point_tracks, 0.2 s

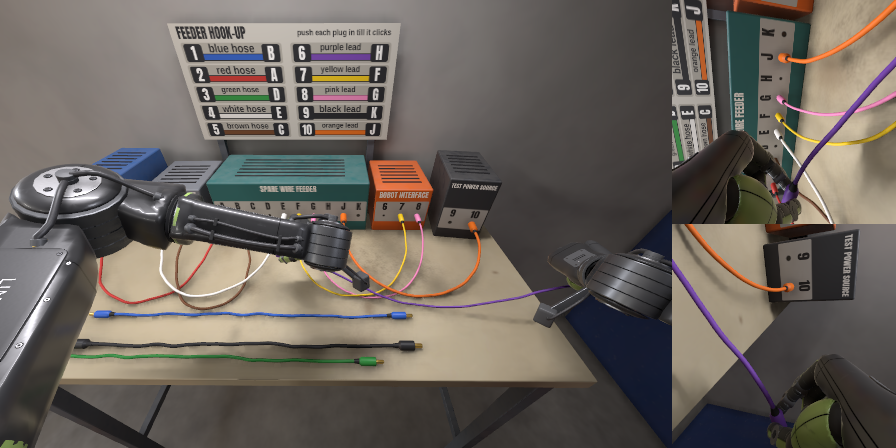R 484 117 501, 70 50 51, -12 -62 77, 3, tips 15 34 124, 16 59 126, 7 45 63, -10 43 56, -22 42 51. L -111 66 564, -69 45 57, -24 61 -76, 3, tips 16 -34 124, 16 -58 126, 7 -45 63, -10 -43 56, -22 -42 51. Base. Camera 515, 0 -79 -62
0: (564.2, 256.0, 0.441)
1: (584.0, 286.7, 0.493)
2: (574.1, 277.6, 0.510)
3: (0.015, 0.034, 0.124)
4: (0.016, 0.059, 0.126)
5: (0.007, 0.045, 0.063)
6: (-0.010, 0.043, 0.056)
7: (-0.022, 0.042, 0.051)
10: (320.2, 229.0, 0.495)
11: (283.1, 256.0, 0.556)
12: (287.1, 248.8, 0.573)
13: (0.016, -0.034, 0.124)
14: (0.016, -0.058, 0.126)
15: (0.007, -0.045, 0.063)
16: (-0.010, -0.043, 0.056)
17: (-0.022, -0.042, 0.051)
base: (0.000, 0.000, 0.000)

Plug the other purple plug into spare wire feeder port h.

0: (564.3, 256.1, 0.440)
1: (583.5, 286.2, 0.493)
2: (574.8, 278.1, 0.508)
3: (0.016, 0.047, 0.120)
4: (0.018, 0.045, 0.121)
6: (-0.011, 0.043, 0.056)
10: (319.8, 229.0, 0.495)
11: (283.0, 255.6, 0.556)
12: (286.5, 249.4, 0.571)
13: (0.017, -0.047, 0.119)
14: (0.018, -0.045, 0.121)
15: (0.007, -0.044, 0.063)
16: (-0.010, -0.044, 0.055)
17: (-0.021, -0.041, 0.051)
base: (-0.006, 0.008, 0.000)
